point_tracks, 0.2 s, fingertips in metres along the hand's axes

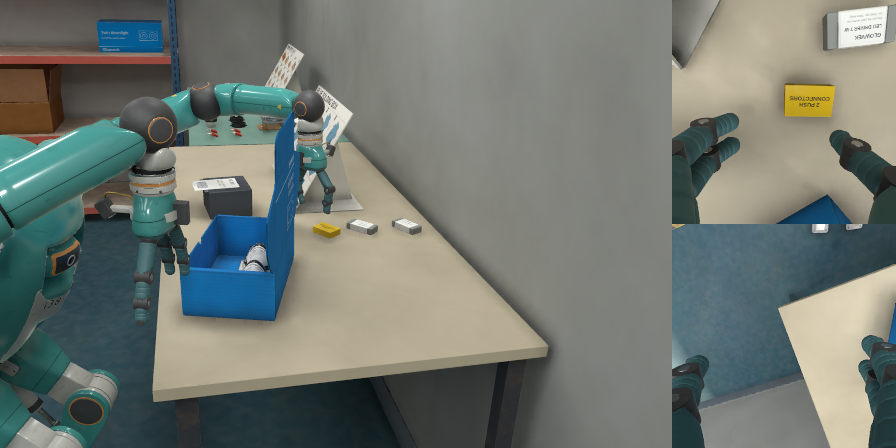R -249 91 871, -4 93 36, 7 -36 93, 126, tips 0 -75 145, 12 74 147, -12 74 147. L -58 -51 1481, 2 93 37, 73 24 -64, 78, tips 0 49 146, 12 -47 147, -12 -47 147. Base. Camera 591, 3 -92 -38
0: (154.2, 207.8, 0.828)
1: (141.4, 312.4, 0.803)
2: (176.1, 265.3, 0.939)
3 thumb: (0.000, -0.075, 0.145)
4 index: (0.012, 0.074, 0.147)
5 middle: (-0.012, 0.074, 0.147)
10: (309.6, 154.0, 1.437)
11: (325.8, 206.6, 1.450)
12: (297.1, 197.7, 1.513)
13 thumb: (0.000, 0.049, 0.146)
14 index: (0.012, -0.047, 0.147)
15 middle: (-0.012, -0.047, 0.147)
base: (0.000, 0.000, 0.000)

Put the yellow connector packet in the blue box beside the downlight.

0: (154.1, 207.8, 0.828)
1: (141.3, 312.3, 0.803)
2: (176.0, 265.2, 0.939)
4 index: (0.012, 0.074, 0.146)
5 middle: (-0.012, 0.074, 0.146)
10: (326.3, 160.7, 1.432)
11: (340.3, 214.0, 1.447)
12: (310.2, 203.3, 1.507)
13 thumb: (0.000, 0.049, 0.145)
15 middle: (-0.012, -0.048, 0.147)
